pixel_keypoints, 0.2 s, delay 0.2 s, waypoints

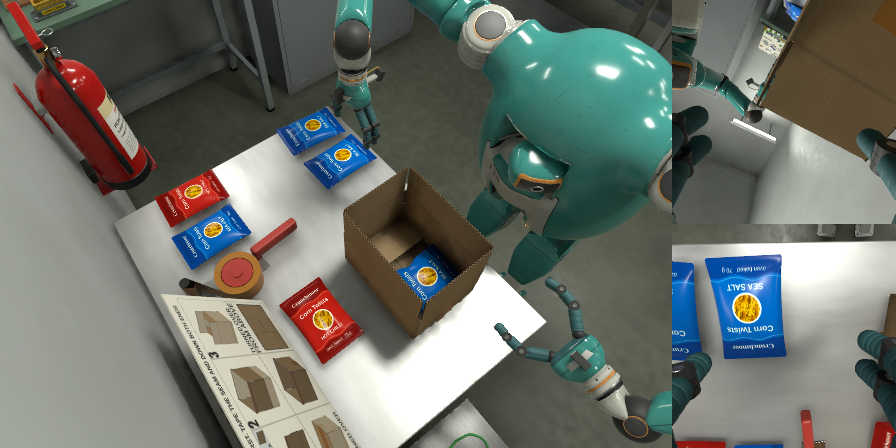R 41 -230 1061, 5 51 86, 61 66 -43, 105, tips 0 -62 146, 12 60 147, -12 61 147. L 354 155 832, -58 -69 43, -71 69 13, 106, tips 0 62 145, 12 -61 147, -12 -61 147. Base. Camera 987, -4 -52 -86

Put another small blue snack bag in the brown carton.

R506303589491335580523379582t500499500i500500500m500500500 L741703500662658500716588499t500500500i500500500m500500500 B500500500
